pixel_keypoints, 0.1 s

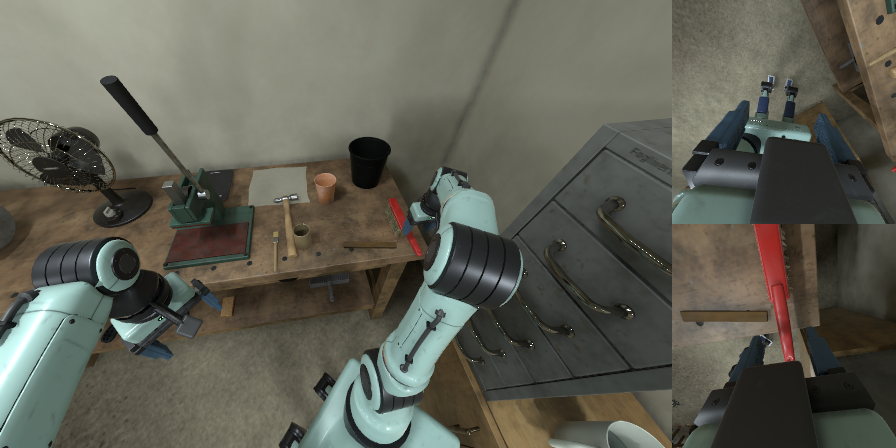R 259 15 722, -3 50 86, 99 -13 11, 62. L -276 194 426, 0 64 77, 59 -62 52, 94. Camera 684, 0 -64 -77

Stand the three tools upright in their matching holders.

R588488553563518547586514546 L315615501
